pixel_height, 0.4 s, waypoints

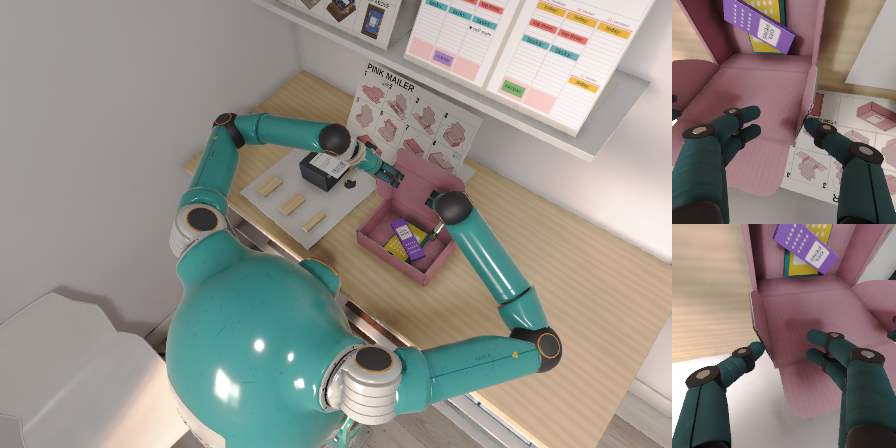R 195 968 651, 13 83 54, -81 -22 55, 46, tips 0 -31 145, 12 33 147, -12 32 146. L 47 969 778, 52 83 20, -64 23 73, 48, tips 0 31 145, 12 -34 147, -12 -34 147. Base. Camera 1190, -8 84 54, 100 9 0

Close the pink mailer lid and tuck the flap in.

R451199272506521526503t500497500i500500500m500501500 L374176234492499512503t500503501i500500500m500500500 B500500500
